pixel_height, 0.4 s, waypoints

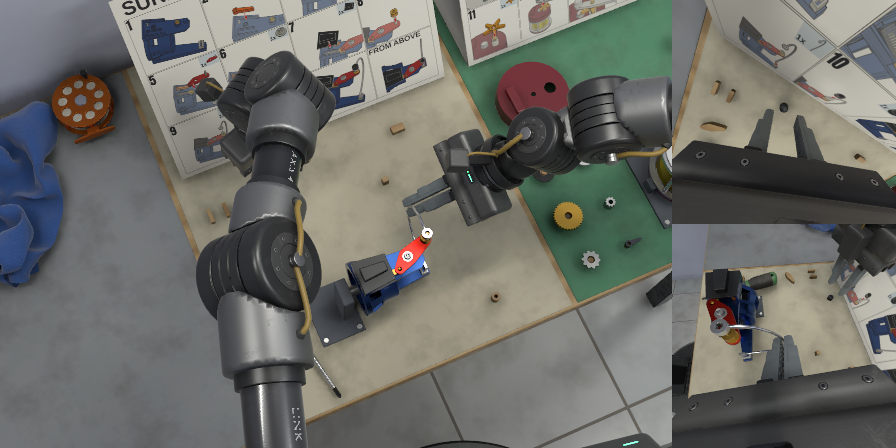R 95 1256 439, -71 69 -14, -39 -21 90, 3. L -106 1319 528, 0 100 0, 73 0 68, 30. Base. Camera 1372, -1 95 31, 100 1 0

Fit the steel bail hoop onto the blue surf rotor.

R414203114501500500497 L268159053 B500500500
